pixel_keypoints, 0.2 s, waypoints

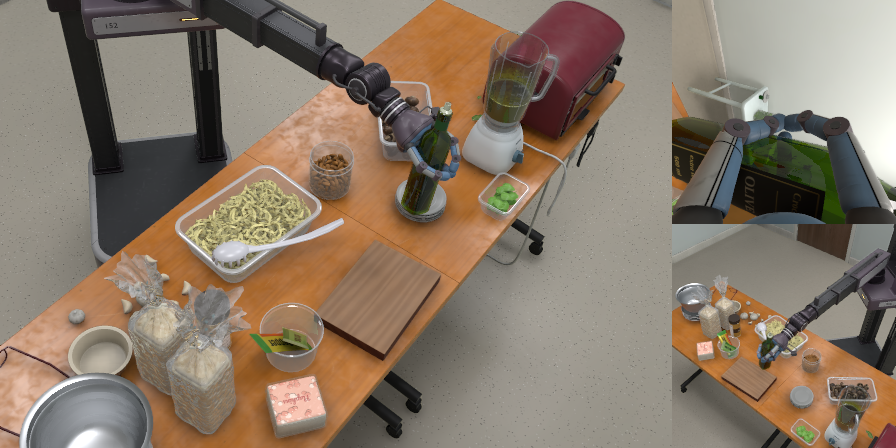R 229 -104 1580, 66 74 -13, 3 -21 -98, 4, tips 0 -4 144, 5 4 139, -17 11 141. Camera 2198, 6 -65 -75

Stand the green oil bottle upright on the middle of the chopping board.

R554385474593456475594452470t500520486i484490489m524485487
